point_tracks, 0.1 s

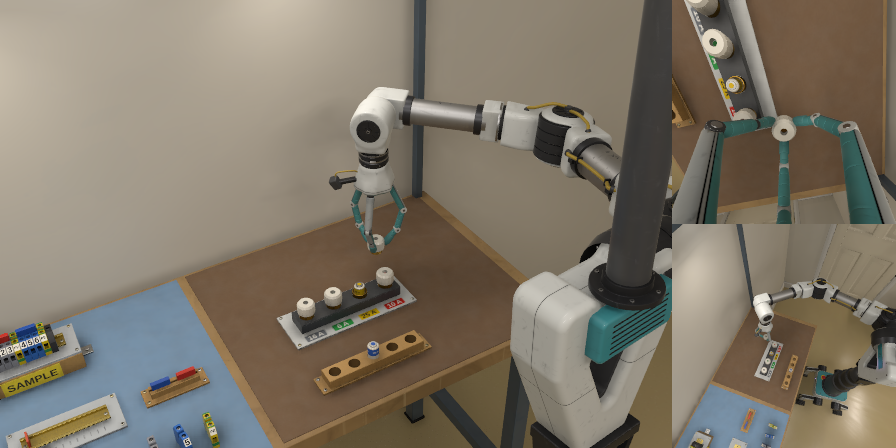R 86 39 1638, 5 81 59, 27 -58 77, 30, tips 0 -21 198, 18 11 198, -18 11 198. Base. Camera 1090, -5 -81 -59
0: (373.6, 195.0, 1.568)
1: (372.2, 248.1, 1.619)
2: (377.4, 234.4, 1.657)
3: (0.000, -0.021, 0.198)
4: (0.018, 0.011, 0.198)
5: (-0.018, 0.011, 0.198)
base: (0.000, 0.000, 0.000)

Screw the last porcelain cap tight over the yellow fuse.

0: (368.0, 201.1, 1.538)
1: (372.1, 252.9, 1.594)
2: (366.5, 243.5, 1.621)
3: (0.000, -0.005, 0.193)
4: (-0.005, -0.003, 0.189)
5: (0.004, -0.003, 0.190)
